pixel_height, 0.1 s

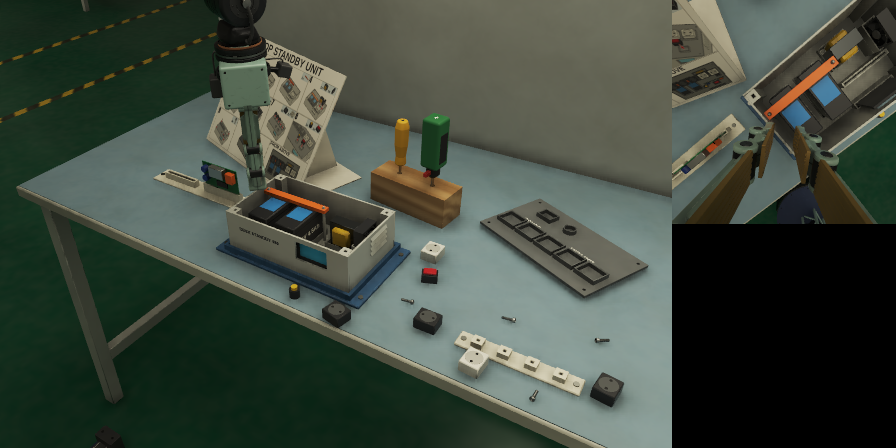R -171 613 1082, 1 100 1, 16 0 -99, 31. Base. Camera 759, -1 56 83, 100 2 0

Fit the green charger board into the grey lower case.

R244165146501519501500 B500500500
